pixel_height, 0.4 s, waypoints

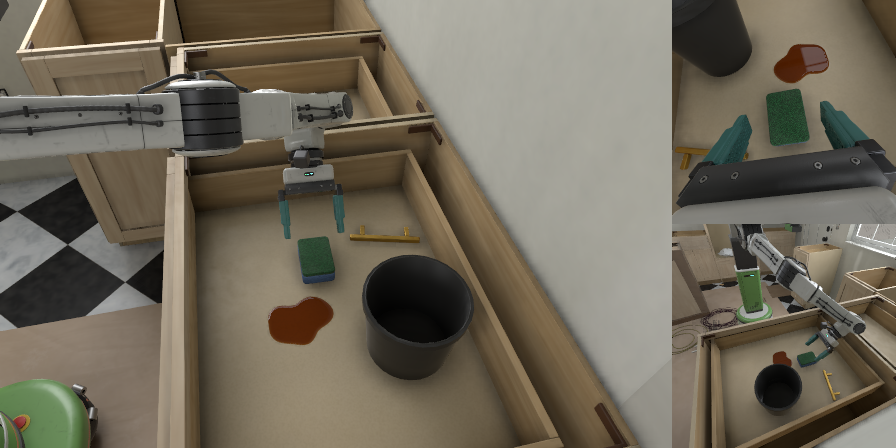R -30 697 644, 12 71 -70, -98 0 -17, 94. Camera 779, 1 73 69, 100 -2 0

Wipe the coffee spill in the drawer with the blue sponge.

R315253034500500500451
